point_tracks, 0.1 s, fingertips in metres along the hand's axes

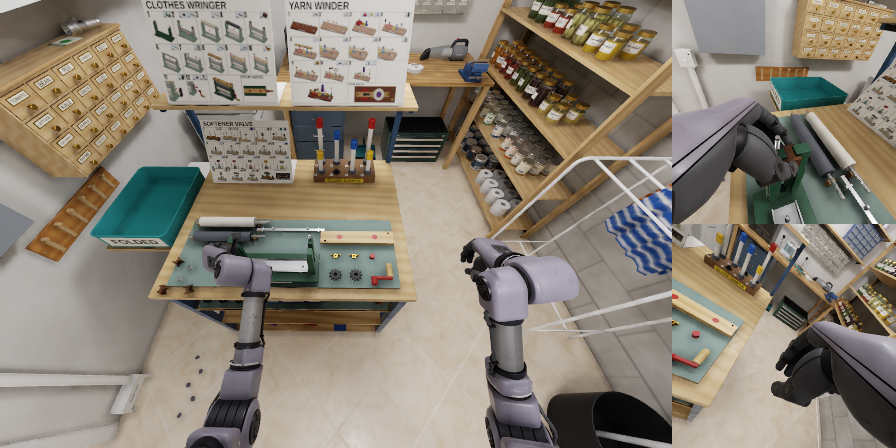R 357 110 606, 2 53 85, 14 -84 52, 16, tips 15 31 124, 22 63 125, 5 62 125, -11 40 66, -27 38 59. L -358 77 744, 0 -10 99, 100 4 0, 23, tips 15 -26 124, 22 -64 125, 5 -63 125, -12 -43 56, -28 -40 51. Base. Head 0 55. Camera 852, 0 -57 -82
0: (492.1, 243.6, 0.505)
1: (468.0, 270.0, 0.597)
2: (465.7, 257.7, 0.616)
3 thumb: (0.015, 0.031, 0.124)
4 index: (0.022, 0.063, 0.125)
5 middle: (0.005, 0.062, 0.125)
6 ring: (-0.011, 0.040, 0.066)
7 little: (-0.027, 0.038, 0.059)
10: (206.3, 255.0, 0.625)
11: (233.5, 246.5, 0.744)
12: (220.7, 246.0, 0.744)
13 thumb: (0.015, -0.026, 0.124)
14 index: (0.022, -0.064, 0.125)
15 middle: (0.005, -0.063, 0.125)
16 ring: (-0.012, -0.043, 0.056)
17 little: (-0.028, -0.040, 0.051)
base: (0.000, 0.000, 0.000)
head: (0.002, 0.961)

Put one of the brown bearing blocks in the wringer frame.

0: (492.1, 243.7, 0.505)
1: (468.0, 270.1, 0.597)
2: (465.8, 257.7, 0.616)
3 thumb: (0.015, 0.031, 0.125)
4 index: (0.021, 0.062, 0.125)
5 middle: (0.005, 0.062, 0.126)
10: (211.8, 260.8, 0.653)
11: (235.0, 251.6, 0.772)
12: (227.0, 251.3, 0.772)
13 thumb: (0.015, -0.037, 0.122)
14 index: (0.022, -0.060, 0.124)
15 middle: (0.005, -0.056, 0.123)
17 little: (-0.027, -0.040, 0.051)
